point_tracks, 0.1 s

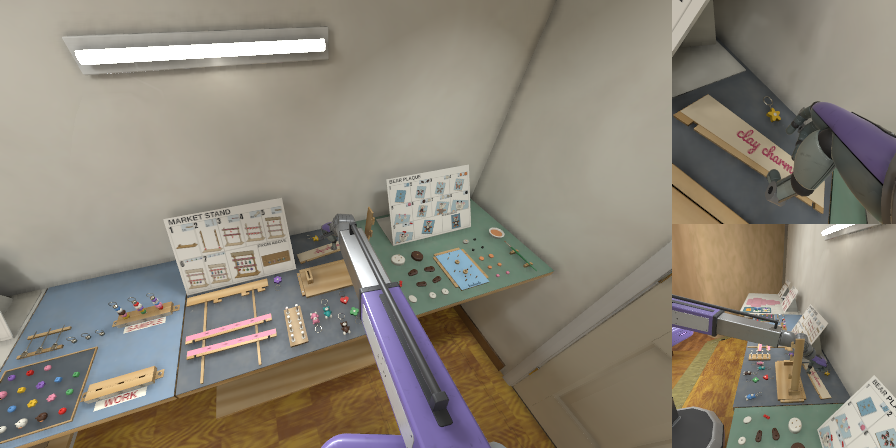R -32 81 1145, 0 74 68, -42 -61 67, 36, tips 15 10 113, 15 85 114, 6 36 87, -9 32 78, -19 32 70. Base. Camera 877, 0 -74 -67
0: (327.0, 221.2, 1.064)
1: (330.2, 245.8, 1.126)
2: (325.0, 237.4, 1.163)
3: (0.015, 0.010, 0.113)
4: (0.015, 0.085, 0.114)
5: (0.006, 0.036, 0.087)
6: (-0.009, 0.032, 0.078)
7: (-0.019, 0.032, 0.070)
base: (0.000, 0.000, 0.000)

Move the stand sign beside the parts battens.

0: (327.1, 222.3, 1.068)
1: (330.3, 246.8, 1.130)
2: (325.1, 238.4, 1.168)
3: (0.014, 0.010, 0.113)
6: (-0.008, 0.031, 0.078)
7: (-0.018, 0.032, 0.071)
